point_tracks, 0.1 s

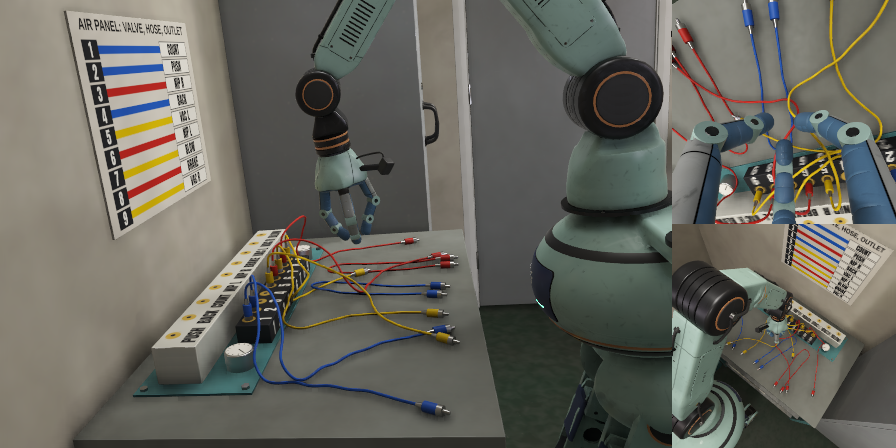R 34 14 1066, 25 91 33, -83 37 -42, 24, tips 0 -20 146, 17 10 146, -17 10 146. Base. Camera 1271, -11 -96 -26
0: (337.5, 166.7, 1.027)
1: (364.2, 226.3, 1.075)
2: (344.0, 235.7, 1.057)
3: (0.000, -0.020, 0.146)
4: (0.017, 0.010, 0.146)
5: (-0.017, 0.010, 0.146)
base: (0.000, 0.000, 0.000)

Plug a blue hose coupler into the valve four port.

0: (350.3, 172.1, 1.033)
1: (381.9, 231.5, 1.069)
2: (358.8, 240.0, 1.064)
3: (0.000, -0.019, 0.146)
